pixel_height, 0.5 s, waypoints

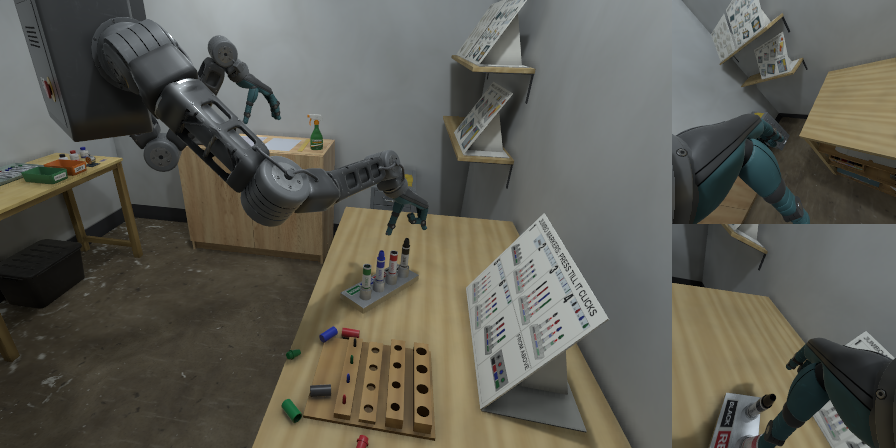R 212 490 966, 0 100 -1, 94 0 34, 69, tips 15 -12 123, 15 101 125, 6 43 75, -10 40 66. L -230 249 1249, 0 100 0, -76 0 -65, 96, tips 15 12 123, 21 -106 124, 4 -106 125, -13 -107 122. Camera 669, 1 44 90, 100 -2 0

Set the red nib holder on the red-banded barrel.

R404234197507510502466t500524501i500477500m500500499r500500500 L261117421500500500500
